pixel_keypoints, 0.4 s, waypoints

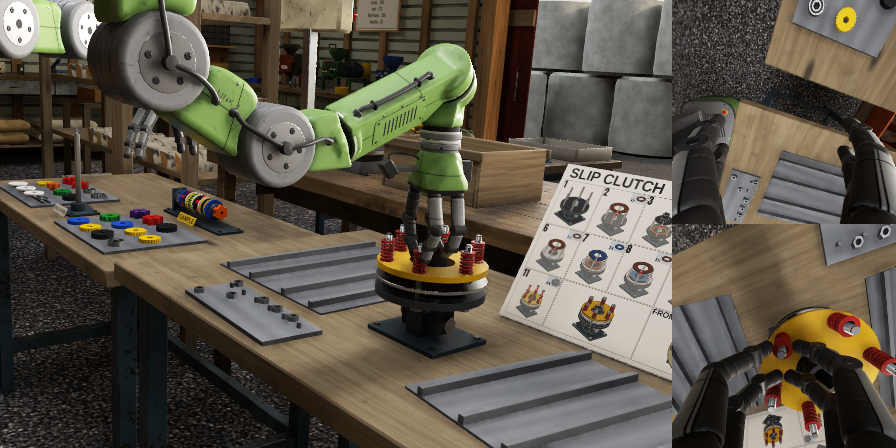R 141 39 1102, -5 97 22, -33 -22 92, 20, tips 18 -19 147, 18 17 147, -18 7 143, -18 -9 144. L -369 -155 1572, -6 97 22, 56 -15 81, 126, tips 19 74 147, 18 -74 147, -18 -74 146, -18 74 147. Base. Camera 1250, 6 -97 -22

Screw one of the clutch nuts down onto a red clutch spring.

R602383493603510487587499499t500493500i500507500m500516503r500485503 L326304500t500499501i500501500m500500500r500501499 B500500500
